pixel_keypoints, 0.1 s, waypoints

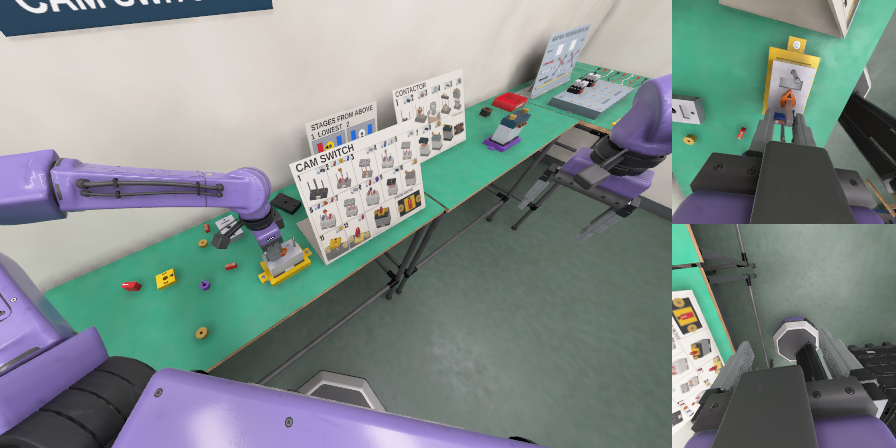R 426 -15 437, 0 63 77, 65 59 -48, 94. L -166 69 577, 0 64 77, 59 63 -51, 29. Base. Camera 586, 0 -63 -77

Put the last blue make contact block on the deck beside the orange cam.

R774410502685464500750514501 L424497514438545525434537500 B500500500
